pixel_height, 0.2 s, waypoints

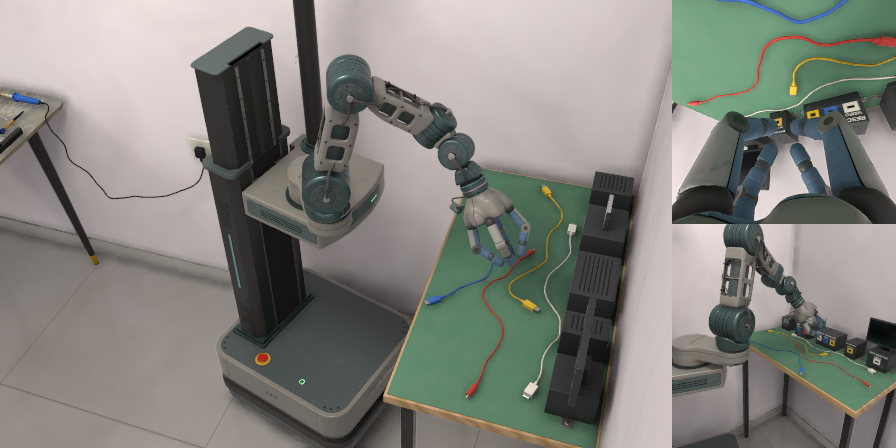R 315 1256 1258, 43 76 -48, 89 -45 8, 31, tips 0 -25 157, 25 0 157, 0 25 157, -25 0 157. Camera 1401, -4 67 74, 100 6 0

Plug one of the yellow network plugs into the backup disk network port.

R517270102495483494500i500500500m500500500r500500500
